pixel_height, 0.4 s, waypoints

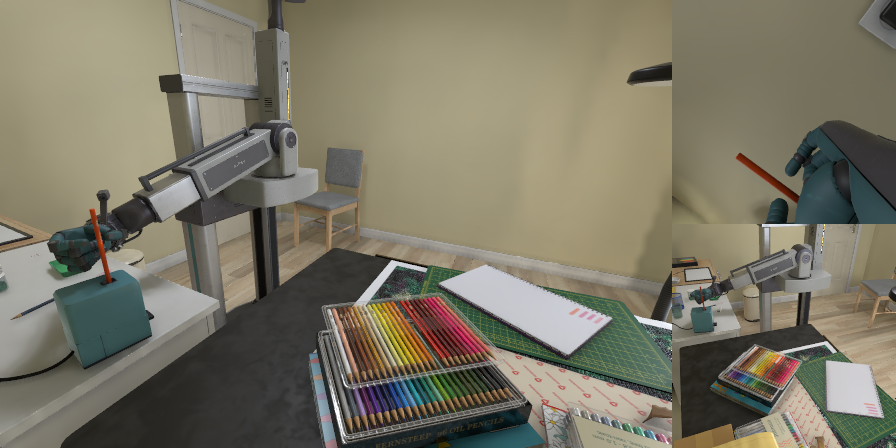R -402 204 486, 90 -14 -41, -42 -7 -90, 10, tips 17 26 104, 18 68 105, 7 34 79, -9 30 74, -18 31 65. Camera 412, 1 32 95, 100 -2 0

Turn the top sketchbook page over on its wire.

R100240208500500500501t500500500i500500500m500502507r500501503l500501505
